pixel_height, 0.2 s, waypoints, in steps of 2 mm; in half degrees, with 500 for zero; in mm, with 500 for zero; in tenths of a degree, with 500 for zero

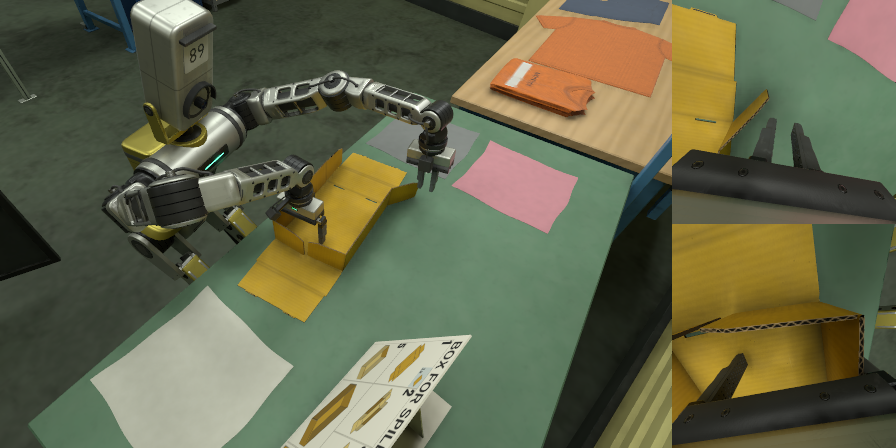R -73 789 655, 2 100 -1, -87 2 50, 108. L 260 716 761, 8 100 -5, 87 -9 -49, 22. Base. Camera 1622, 1 76 65, 100 -2 0

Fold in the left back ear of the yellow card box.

R302232411502500504497 L424195433500501500500
